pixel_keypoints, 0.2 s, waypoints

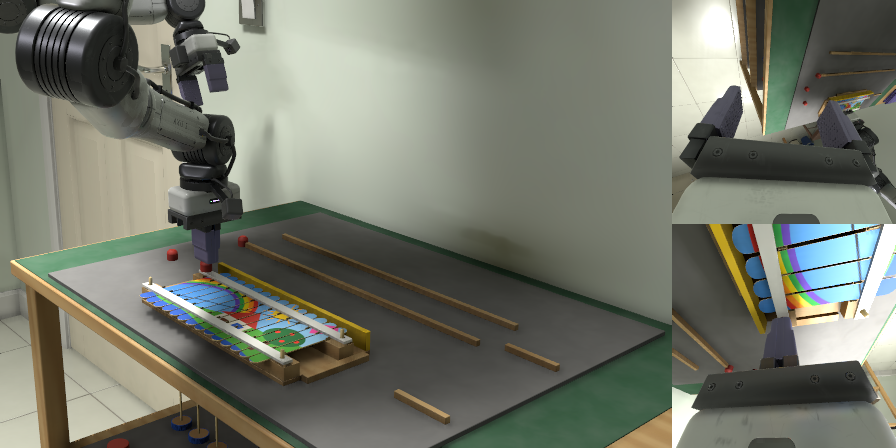R -194 43 1312, -1 96 30, -75 18 -63, 0. L -254 -254 1704, 24 97 -2, 58 -16 -80, 94. Base. Camera 492, 1 -96 -29

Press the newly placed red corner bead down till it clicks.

R368421499383533505358542493 L355214500383290500356315500 B500500500
